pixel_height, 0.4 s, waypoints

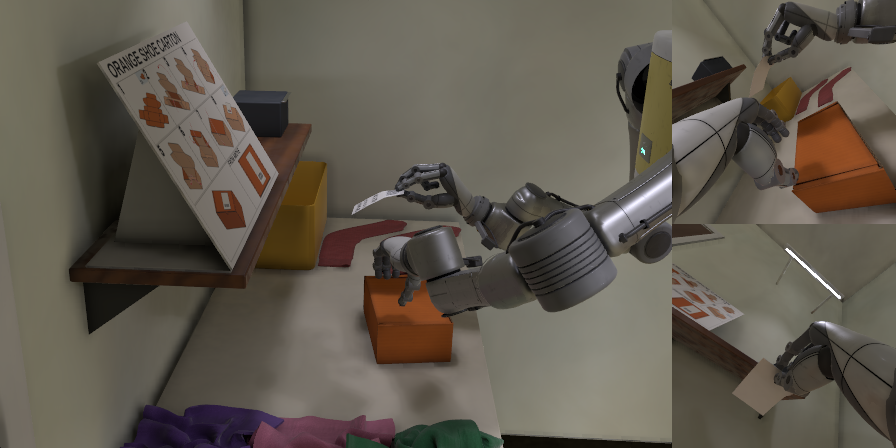R 139 505 1547, -99 13 8, -13 -99 1, 0, tips 18 45 133, 26 57 135, 4 54 135, -11 47 60. L 124 642 1382, -12 91 38, 29 40 -87, 52, tips 13 -17 134, 25 -85 135, 6 -84 135, -11 -85 131. Base. Camera 803, 0 35 94, 100 -1 0

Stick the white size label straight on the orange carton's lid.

R419230223500490493500t497525488i496487494m501488493r500499500 L397285161499499501501t500500500i500500500r500500500
